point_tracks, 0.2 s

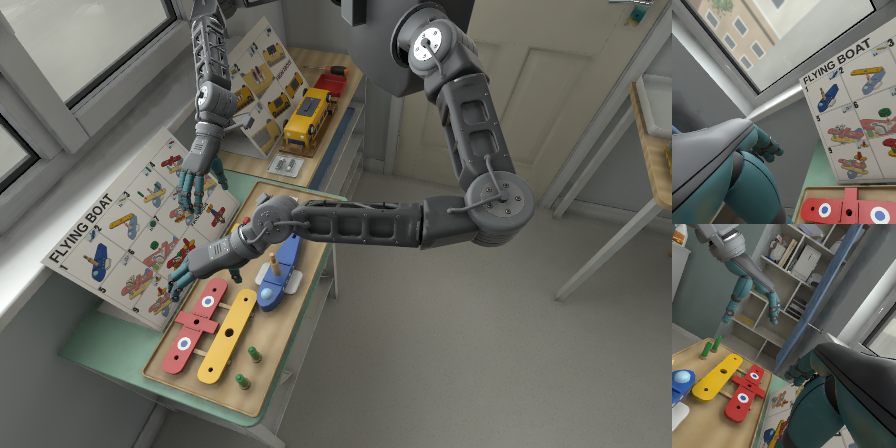R -300 -65 884, 0 82 57, -34 53 -78, 96, tips 15 -12 123, 21 106 124, 4 106 125, -13 107 122. L -254 115 731, -28 67 69, 91 -5 42, 96, tips 15 12 123, 21 -106 124, 4 -106 125, -13 -107 122. Base. Camera 867, -3 -59 -81
0: (199.5, 148.9, 0.816)
1: (223.6, 184.9, 0.929)
2: (194.3, 208.0, 0.839)
3: (0.015, -0.012, 0.123)
4: (0.021, 0.106, 0.124)
5: (0.004, 0.106, 0.125)
6: (-0.013, 0.107, 0.122)
10: (209.7, 242.9, 0.649)
11: (236.6, 277.8, 0.756)
12: (174.9, 284.6, 0.707)
13: (0.015, 0.012, 0.123)
14: (0.021, -0.106, 0.124)
15: (0.004, -0.106, 0.125)
16: (-0.013, -0.107, 0.122)
base: (0.000, 0.000, 0.000)

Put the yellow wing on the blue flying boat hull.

0: (202.4, 155.6, 0.832)
1: (225.8, 190.2, 0.945)
2: (197.2, 213.4, 0.855)
10: (213.1, 249.0, 0.665)
11: (238.9, 282.4, 0.772)
12: (178.7, 289.3, 0.723)
